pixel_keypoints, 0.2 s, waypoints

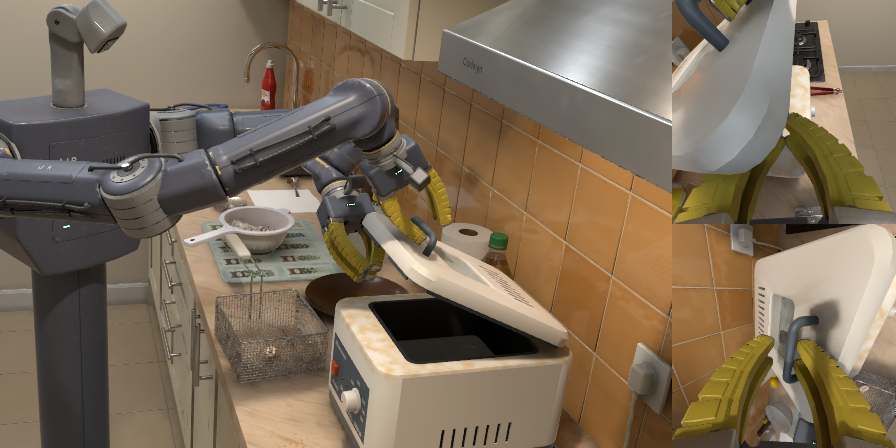R 150 5 1349, 48 74 47, -83 56 -3, 27. L 56 87 1444, 30 83 -47, -90 9 -42, 0. Camera 873, 8 -93 -36

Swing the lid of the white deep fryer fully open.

R548384483592462484571484484 L510488500526574500536572500
